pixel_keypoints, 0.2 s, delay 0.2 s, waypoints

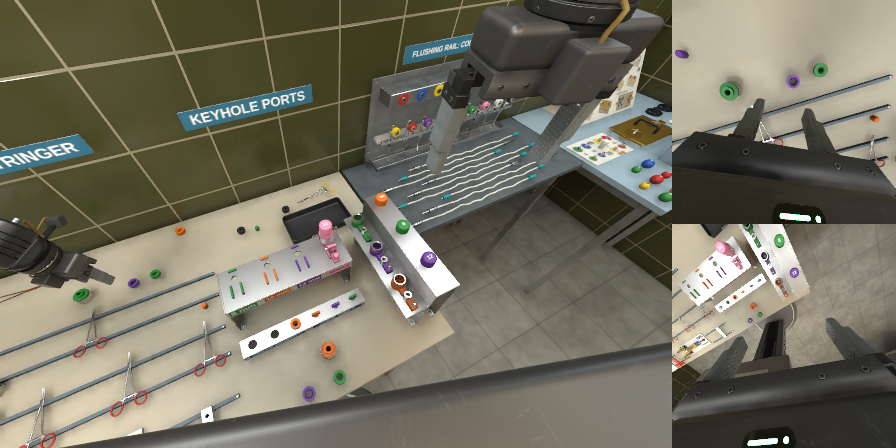R 164 -73 278, 0 61 79, 99 -11 9, 110. L -580 131 634, 2 48 88, 100 7 -5, 53. Base. Camera 697, 0 -61 -79

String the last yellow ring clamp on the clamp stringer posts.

R735184493 L215542520278573513248566521 B500500500
